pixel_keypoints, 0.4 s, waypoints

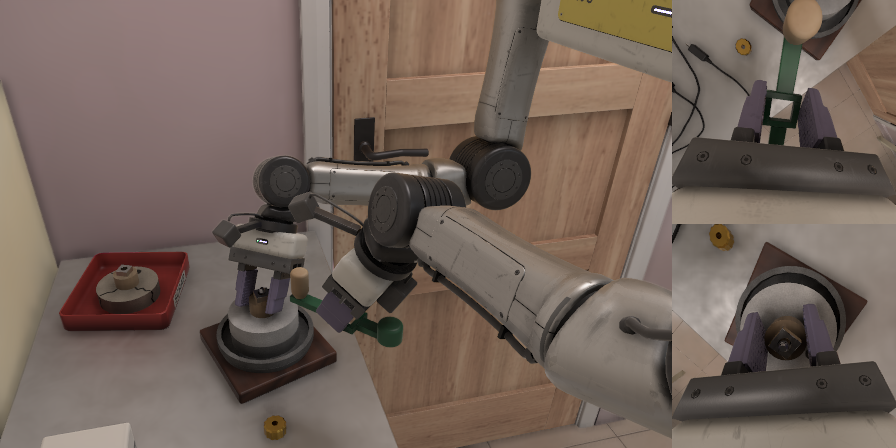R -109 110 809, -18 98 3, -94 -18 30, 37. L 9 96 670, -40 62 67, 55 -42 72, 34. Base. Camera 611, 0 -86 -51

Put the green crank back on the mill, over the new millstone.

R437490500446621497401604503 L553529499517604496495635503 B500500500
